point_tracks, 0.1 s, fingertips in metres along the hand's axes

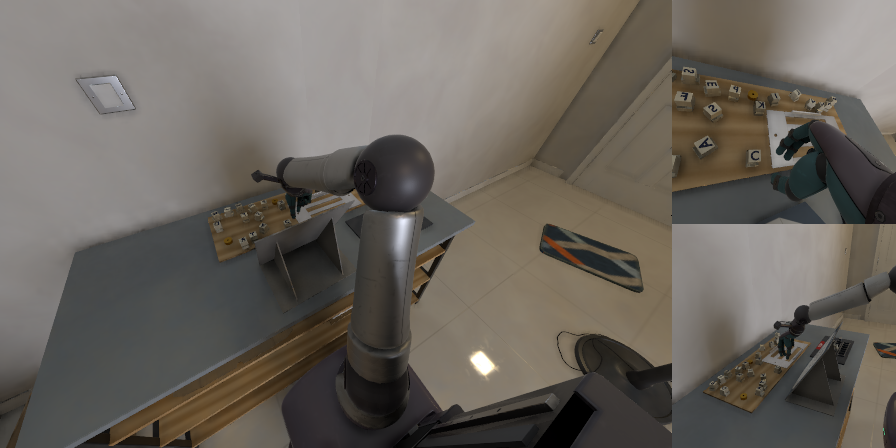R -146 -43 793, -11 78 62, 6 -61 79, 26, tips 15 26 124, 24 67 126, 6 67 126, -10 41 66, -21 39 59. Base. Head -31 44. Camera 1370, 0 -71 -70
0: (293.8, 180.5, 0.719)
1: (292.5, 214.7, 0.775)
2: (295.1, 207.3, 0.811)
3 thumb: (0.015, 0.026, 0.124)
4 index: (0.024, 0.067, 0.126)
5 middle: (0.006, 0.067, 0.126)
6 ring: (-0.010, 0.041, 0.066)
7 little: (-0.021, 0.039, 0.059)
base: (0.000, 0.000, 0.000)
head: (-0.537, 0.776)

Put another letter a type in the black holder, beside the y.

0: (266.0, 186.0, 0.704)
1: (267.6, 219.1, 0.768)
2: (273.9, 211.1, 0.801)
3 thumb: (0.015, 0.027, 0.124)
5 middle: (0.006, 0.067, 0.125)
7 little: (-0.022, 0.039, 0.059)
